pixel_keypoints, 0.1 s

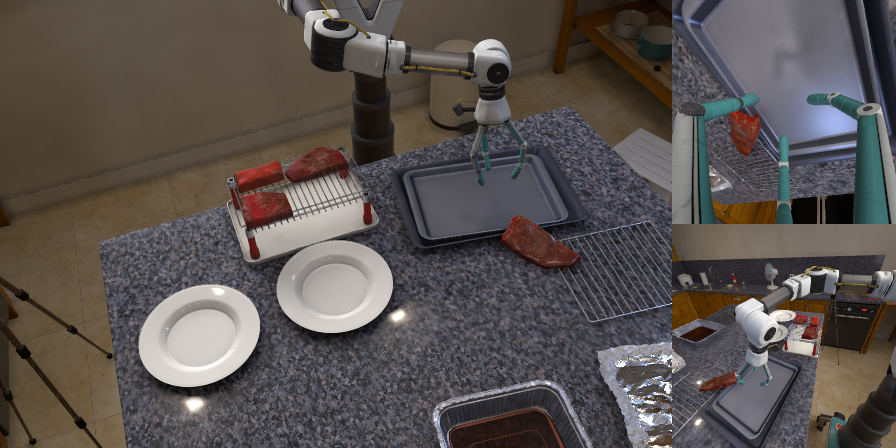R 393 -124 1676, 15 85 50, 77 -41 48, 77, tips 0 -46 199, 38 22 199, -39 22 199. Base. Camera 1258, -7 -68 -73

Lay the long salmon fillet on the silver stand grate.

R650354522638431521665408522t500498500i504502500m497502500 B500500500
